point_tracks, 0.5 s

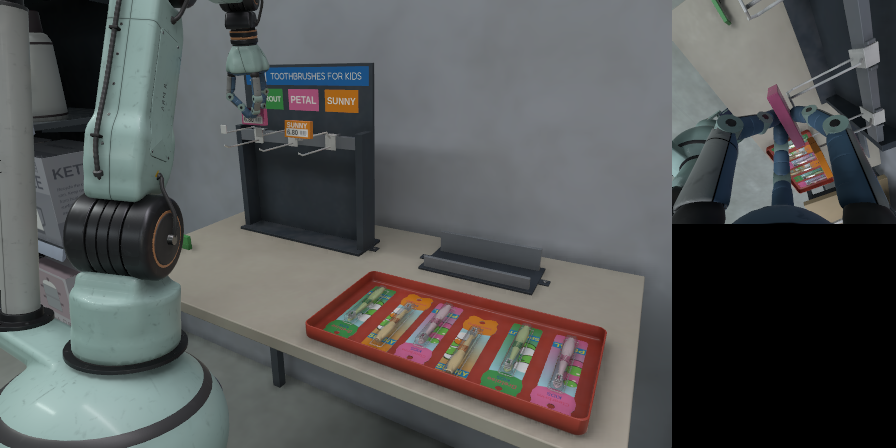R -193 -259 1086, 5 89 45, 100 -4 -2, 9, tips 0 -12 144, 15 8 147, -9 1 143. Base. Camera 493, -3 -94 -34
0: (245.6, 57.5, 1.033)
1: (246.2, 112.0, 1.086)
2: (258.5, 111.4, 1.086)
3: (0.000, -0.012, 0.144)
4: (0.015, 0.008, 0.147)
5: (-0.009, 0.001, 0.143)
base: (0.000, 0.000, 0.000)

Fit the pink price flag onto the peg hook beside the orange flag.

0: (248.2, 67.1, 1.048)
1: (252.1, 120.3, 1.101)
2: (260.6, 119.6, 1.101)
3: (0.000, -0.008, 0.143)
4: (0.002, -0.001, 0.140)
5: (-0.004, 0.004, 0.142)
